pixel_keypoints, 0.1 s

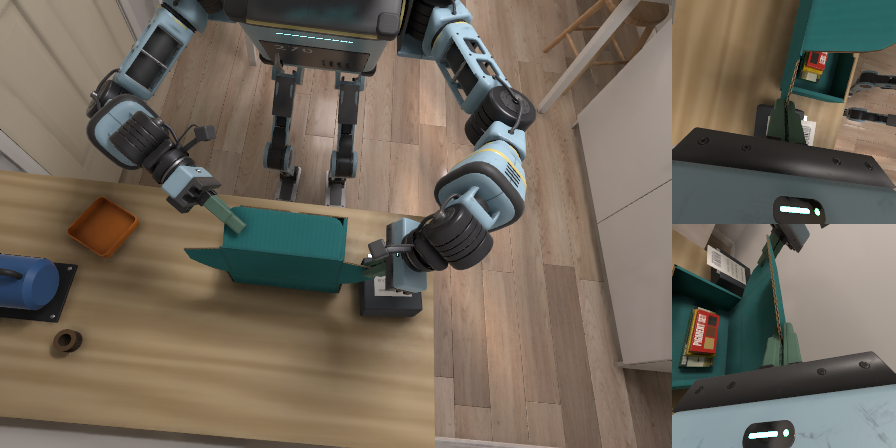R -165 1 688, 74 67 9, 2 11 -99, 2. L 62 82 735, -52 31 80, 7 -91 40, 2. Base. Camera 888, 8 -40 -92

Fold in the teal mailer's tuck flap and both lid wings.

R351432536404501510402500518 L578542501534560499533573502
